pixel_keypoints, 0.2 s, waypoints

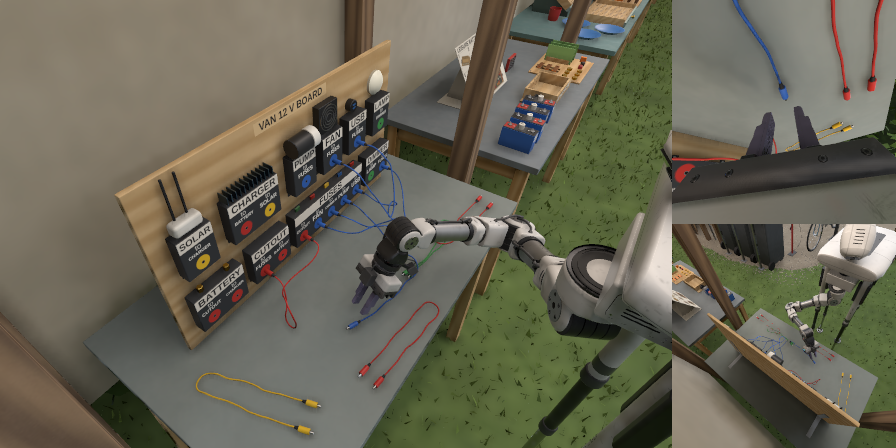R 64 204 1053, -41 81 42, 50 59 -63, 29. Base. Camera 946, -1 -73 -68

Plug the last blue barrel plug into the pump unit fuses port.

R544569504518612502528633503
